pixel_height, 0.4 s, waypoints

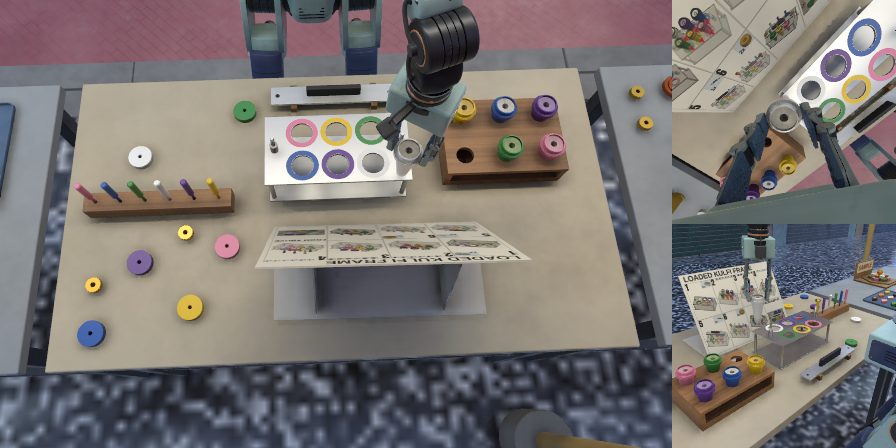R 132 797 407, 0 100 0, -87 0 49, 50. Base. Camera 1022, 1 95 32, 100 -1 0

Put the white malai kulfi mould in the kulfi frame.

R376129228500500500492 B500500500
